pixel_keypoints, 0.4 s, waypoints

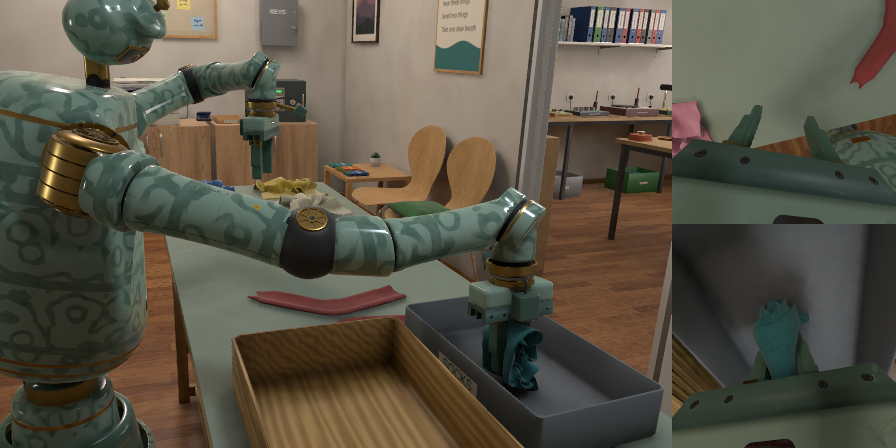R 250 201 874, 3 98 19, 95 -8 31, 25. L -163 -118 1334, -2 96 28, -20 27 -94, 60. Base. Camera 469, 2 -96 -28

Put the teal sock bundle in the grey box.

R671606507657726507680720505 L425337500 B500500500
